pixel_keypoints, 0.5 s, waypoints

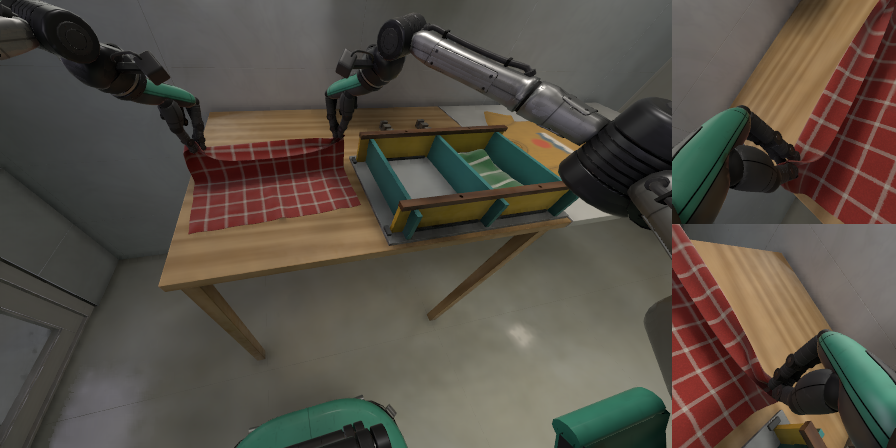R 6 -220 533, -7 63 77, -68 -59 42, 0, tips 14 42 125, 23 47 124, 6 55 126, -10 43 56, -22 42 51. L -296 -168 470, -8 64 76, -29 72 -63, 0, tips 15 -37 126, 25 -51 126, 6 -52 126, -10 -43 56, -22 -42 51. Base. Head -14 33. Camera 1152, 7 -65 -76

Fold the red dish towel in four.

R518335434514418444508411445t502512496i499496498m500493497r500500500l500500500 L328357410355452421364440432t501483494i497508497m499506497r500500500l500500500 B500500500 E501500
